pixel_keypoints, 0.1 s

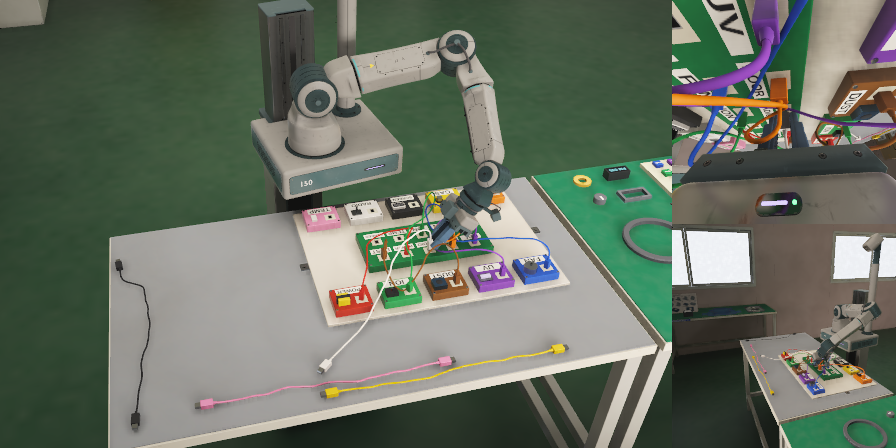R 252 45 1858, -59 71 38, 23 60 -76, 15. Base. Camera 1241, 0 -79 -62

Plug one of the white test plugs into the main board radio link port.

R627476501595522498598530504 B500500500
